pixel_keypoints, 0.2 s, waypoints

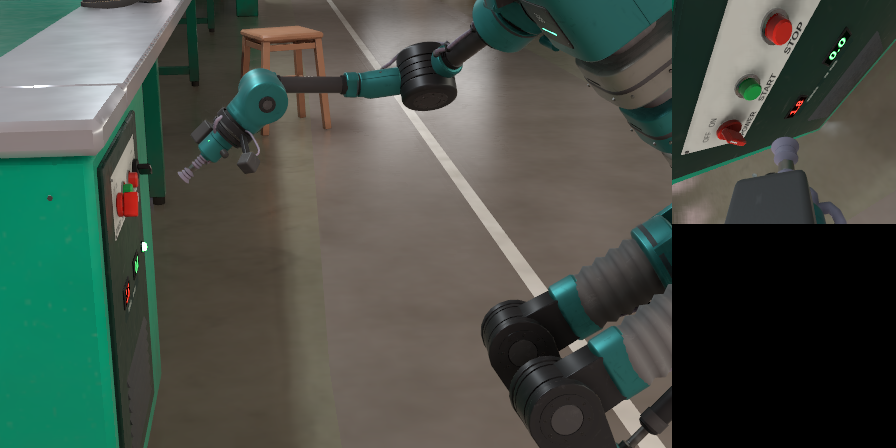R -244 -74 1730, -71 68 17, 47 28 84, 40. Camera 1045, -2 -96 -29

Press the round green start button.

R416337498353407498374425498
